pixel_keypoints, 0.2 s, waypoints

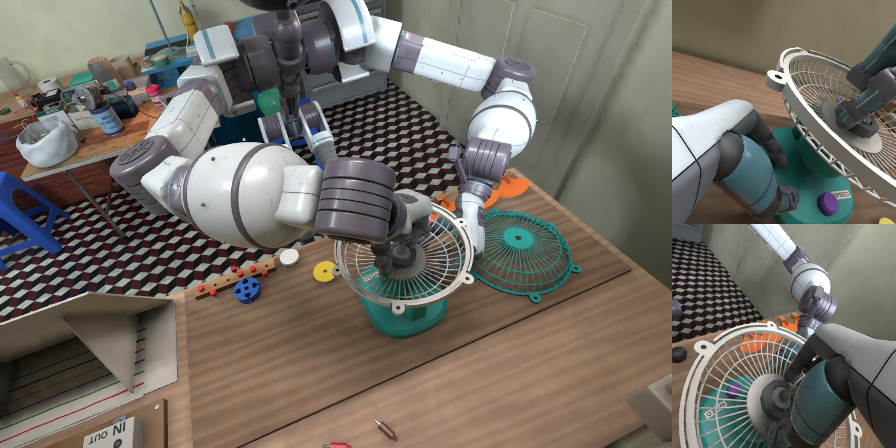R 116 46 593, 14 67 73, 67 -60 43, 40, tips 22 16 153, 21 100 155, 9 54 93. L 187 82 705, -69 61 39, -35 -76 55, 18, tips 21 -31 153, 22 -84 156, 9 -54 93. Base. Camera 1454, -13 -67 -73

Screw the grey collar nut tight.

R567467504557557501573521509t500500500i500500500m500500499 L634512511582548515592574512t500500500i494487501m500500500 B500500500
